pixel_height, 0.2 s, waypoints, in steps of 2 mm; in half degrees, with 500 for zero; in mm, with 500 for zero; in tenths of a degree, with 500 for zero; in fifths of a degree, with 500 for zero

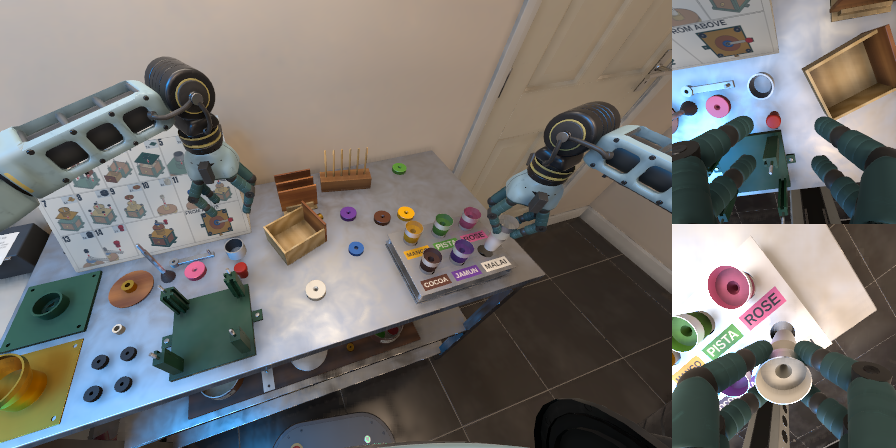R 358 434 361, -1 100 0, 93 1 -36, 16, tips 19 -16 130, 19 16 130, -19 16 130, -19 -17 130. L -212 383 376, 0 100 0, 99 0 14, 48, tips 19 32 131, 19 -32 131, -19 -32 131, -19 32 131. Base. Head -8 50. Camera 1421, 0 77 64, 100 0 0

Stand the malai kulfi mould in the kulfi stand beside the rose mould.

R498232479500500499485t500508498i500487495m500488495r500512495 L229202519500500500501t500499499i500500500m500500500r500500500 B500500500
